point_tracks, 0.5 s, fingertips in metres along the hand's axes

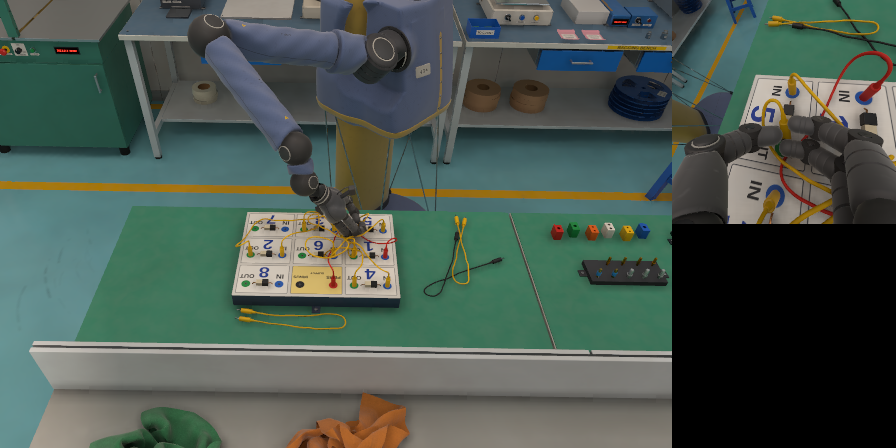R 70 1 1639, 59 43 68, 11 79 -60, 1, tips 0 -14 159, 15 14 162, -15 5 158. Base. Camera 1194, 2 -73 -68
0: (334.6, 205.4, 1.557)
1: (357.5, 220.8, 1.645)
2: (358.4, 226.2, 1.633)
3 thumb: (0.000, -0.014, 0.159)
4 index: (0.015, 0.014, 0.162)
5 middle: (-0.015, 0.005, 0.158)
base: (0.000, 0.000, 0.000)

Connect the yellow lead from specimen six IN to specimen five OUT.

0: (334.7, 205.3, 1.563)
1: (357.5, 220.8, 1.650)
2: (358.4, 226.0, 1.638)
3 thumb: (0.000, -0.005, 0.154)
4 index: (0.015, 0.004, 0.157)
5 middle: (-0.015, 0.003, 0.157)
